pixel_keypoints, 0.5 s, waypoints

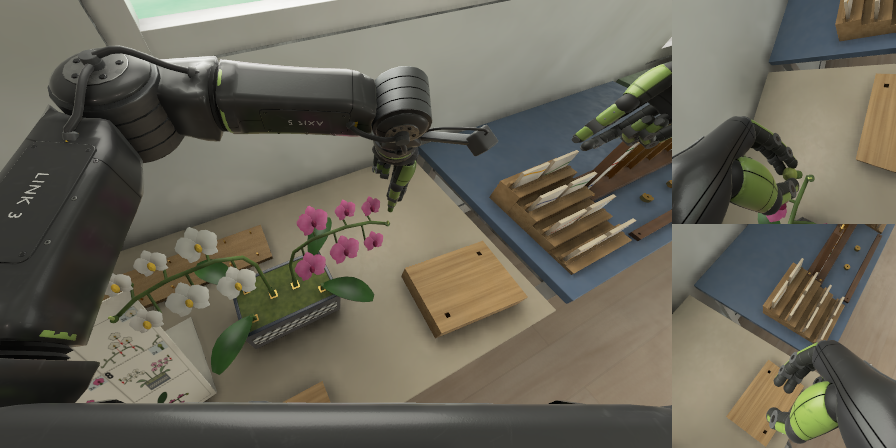R 365 -128 396, -55 50 67, 75 -7 66, 25, tips 15 27 124, 23 67 125, 6 67 125, -10 40 66, -21 39 60. L 110 -51 515, -7 74 67, -34 62 -71, 9, tips 15 -34 124, 24 -58 126, 7 -59 125, -10 -42 56, -22 -42 51. Base. Head 0 54. Camera 684, 0 -58 -81

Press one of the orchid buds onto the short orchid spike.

R861257499745365497750371504t500500499i500500500m500499500r500500500l500500499 L572382512556474517558465503t501493498i499505499m500502499r500500500l500500500 B500500500
